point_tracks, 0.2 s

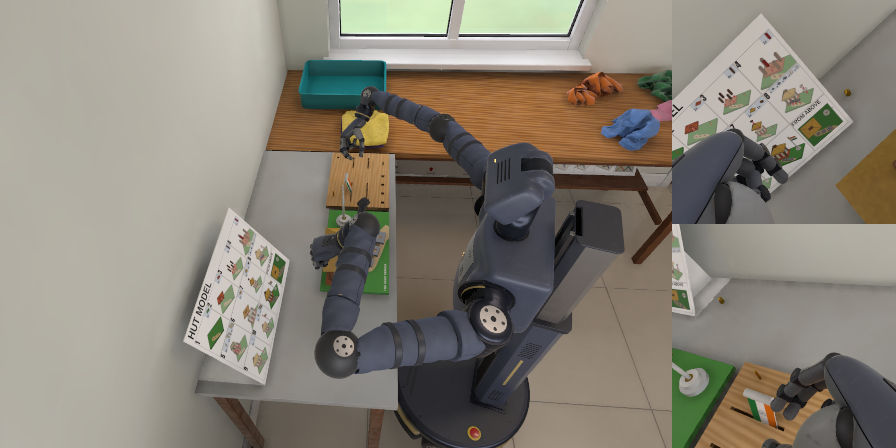R 72 -257 1586, 24 97 8, -96 22 18, 24, tips 15 27 125, 23 66 125, 6 66 125, -10 40 66, -21 39 59. L -24 106 1187, 3 64 77, 98 14 -16, 27, tips 14 -17 124, 15 -76 126, 6 -43 74, -10 -40 66, -21 -40 59. Base. Camera 1187, -4 -64 -77
0: (346.7, 122.6, 1.576)
1: (360.1, 152.7, 1.582)
2: (348.7, 155.7, 1.590)
3: (0.015, 0.027, 0.125)
4: (0.023, 0.066, 0.125)
5: (0.006, 0.066, 0.125)
6: (-0.010, 0.040, 0.066)
7: (-0.021, 0.039, 0.059)
10: (324.1, 234.4, 1.095)
11: (334.7, 262.1, 1.183)
12: (318.2, 259.5, 1.191)
13: (0.014, -0.017, 0.124)
14: (0.015, -0.076, 0.126)
15: (0.006, -0.043, 0.074)
16: (-0.010, -0.040, 0.066)
17: (-0.021, -0.040, 0.059)
base: (0.000, 0.000, 0.000)

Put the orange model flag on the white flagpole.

0: (345.6, 130.5, 1.611)
1: (356.0, 160.6, 1.602)
2: (344.7, 162.7, 1.612)
4: (0.024, 0.066, 0.125)
6: (-0.011, 0.041, 0.066)
10: (324.0, 234.3, 1.094)
11: (334.6, 262.0, 1.183)
12: (318.0, 259.4, 1.190)
13: (0.015, -0.017, 0.124)
15: (0.006, -0.043, 0.075)
